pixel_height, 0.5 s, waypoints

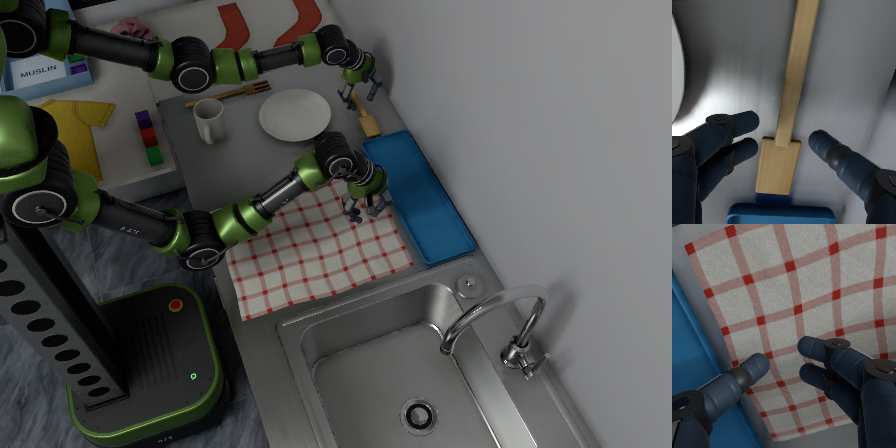R 61 1235 871, 0 100 1, -99 0 -17, 21, tips 0 -20 145, 12 19 146, -12 19 146. L 59 1286 1289, 5 100 2, 91 -5 40, 38, tips 0 28 145, 12 -27 147, -12 -27 147. Base. Camera 1334, -1 83 56, 100 1 0

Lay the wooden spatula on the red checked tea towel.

R365212100500500500501t500500500i500500500m500500500 L361107012500499500501t500500500i500500499m500500499 B500500500
